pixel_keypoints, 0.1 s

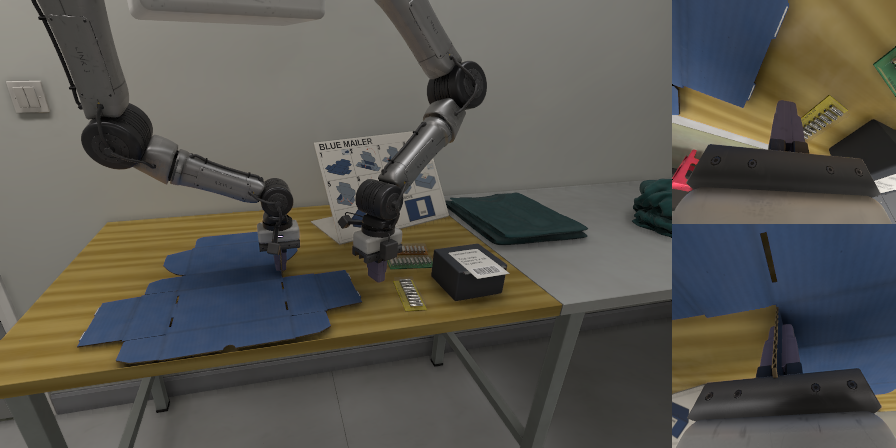R -137 96 923, -1 91 42, -97 9 -21, 2. L 89 109 825, 1 92 40, 85 -22 48, 0. Base. Camera 480, -1 -92 -40

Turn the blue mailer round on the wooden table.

R443494497449562492443562494 L542498499545570501534575497 B500500500
